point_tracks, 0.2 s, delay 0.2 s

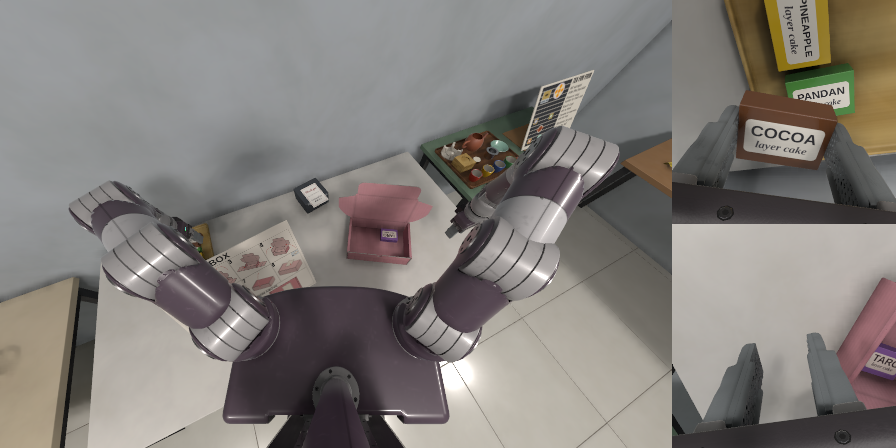R 418 25 786, -1 46 89, -91 37 -21, 38. L -555 60 849, -2 38 93, -100 6 -5, 68. Base. Head 0 60. Camera 868, 0 -50 -87
0: (473.3, 213.2, 0.679)
1: (460.6, 227.2, 0.792)
2: (447.5, 233.4, 0.780)
10: (167.2, 227.6, 0.738)
11: (176.6, 239.6, 0.847)
12: (200.4, 238.2, 0.851)
base: (0.000, 0.000, 0.000)
head: (0.000, 1.046)

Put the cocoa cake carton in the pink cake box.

0: (473.5, 213.3, 0.679)
1: (460.7, 227.2, 0.792)
2: (447.6, 233.5, 0.780)
10: (197.6, 212.3, 0.723)
11: (204.0, 226.4, 0.833)
12: (227.1, 225.5, 0.835)
